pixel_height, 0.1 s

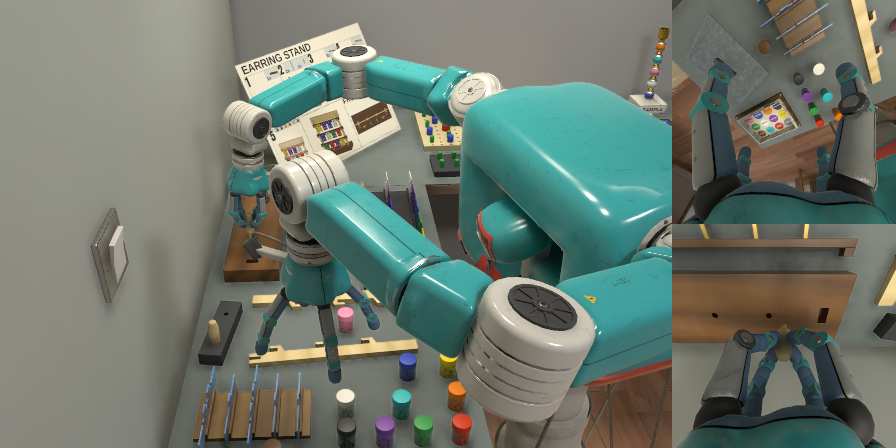R -197 721 1157, -9 100 0, -69 -6 -72, 11, tips 0 -13 122, 12 0 123, 0 12 123, -13 0 123. L -39 574 645, 0 100 0, -28 0 96, 126, tips 0 73 123, 73 0 123, 0 -73 123, -73 0 123. Base. Camera 812, -2 54 84, 100 3 0

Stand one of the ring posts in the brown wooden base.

R253207088500500498489t500522485i467500474m500466473r534500473 L318333238 B500500500
